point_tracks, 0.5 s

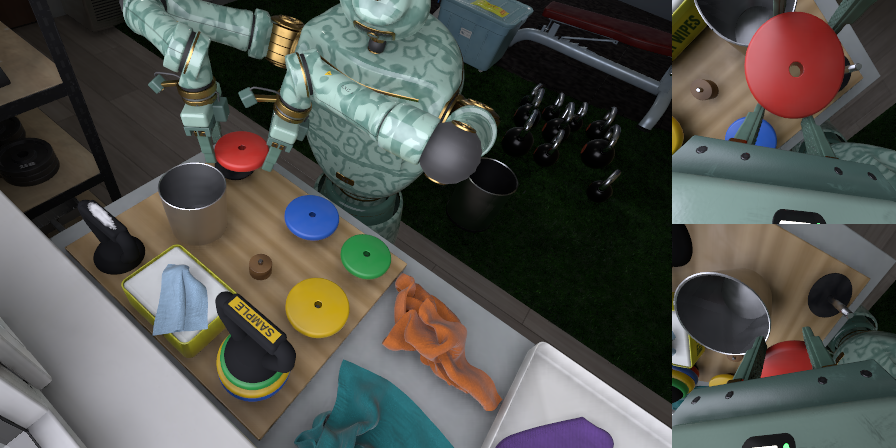R -254 -160 856, -1 63 78, 5 -77 63, 51. L -139 -145 868, -42 56 72, 3 -78 63, 51. Base. Camera 782, 15 -62 -77
0: (199.2, 96.3, 0.763)
1: (209.0, 157.8, 0.834)
2: (217.0, 135.4, 0.879)
10: (288.2, 111.7, 0.782)
11: (271.3, 143.3, 0.890)
12: (266.8, 166.1, 0.845)
base: (0.000, 0.000, 0.000)

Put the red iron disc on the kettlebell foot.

0: (195.4, 66.4, 0.837)
1: (204.2, 125.3, 0.907)
2: (214.5, 106.8, 0.951)
10: (274.3, 85.1, 0.847)
11: (260.9, 116.6, 0.957)
12: (253.2, 135.5, 0.912)
